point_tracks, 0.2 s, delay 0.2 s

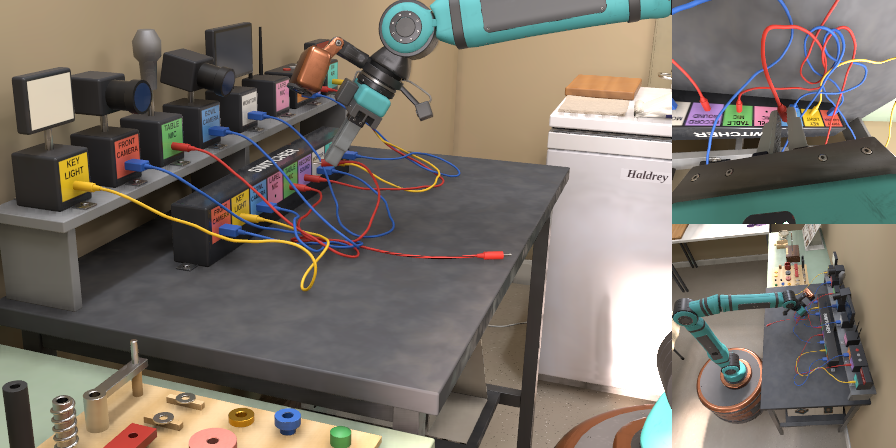R -4 -107 1371, -52 83 21, 10 31 -95, 11. Camera 463, 1 -95 -32
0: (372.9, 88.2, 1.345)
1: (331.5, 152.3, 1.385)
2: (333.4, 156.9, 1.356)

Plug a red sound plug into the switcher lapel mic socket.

0: (344.6, 117.6, 1.351)
1: (308.2, 175.7, 1.412)
2: (303.8, 178.9, 1.394)
